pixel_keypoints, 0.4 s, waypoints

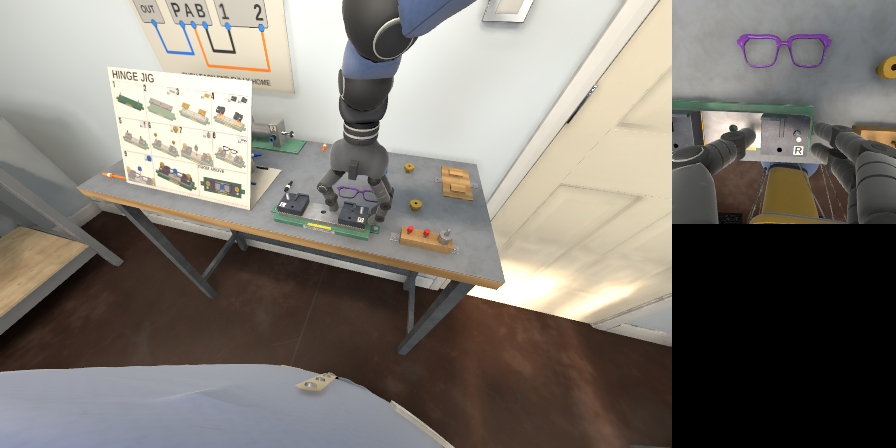R 42 -35 523, 0 65 76, 96 22 -18, 73, tips 0 -49 176, 15 47 178, -15 47 178. Base. Camera 426, 0 -66 -75

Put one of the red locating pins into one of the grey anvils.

R521384437496452449541464442t500500500i500501500m500500500 B500500500
